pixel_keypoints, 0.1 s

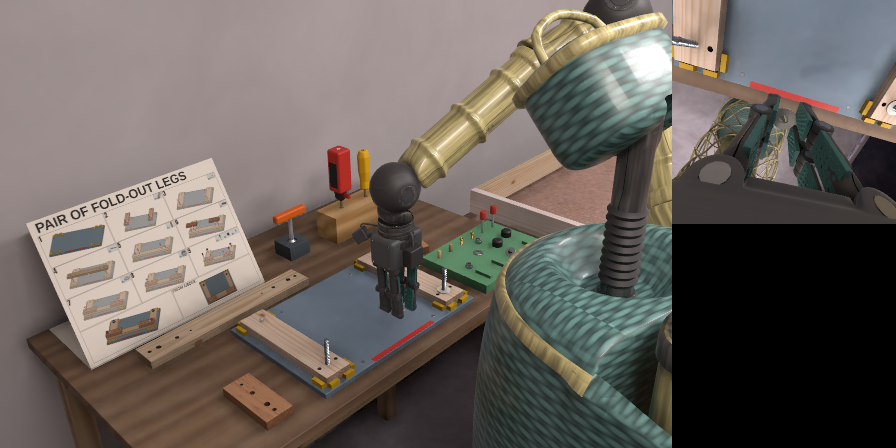R 114 142 1339, 6 88 47, 72 -36 59, 22. Camera 862, -5 -89 -46

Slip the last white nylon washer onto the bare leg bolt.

R533540481529631484541619480
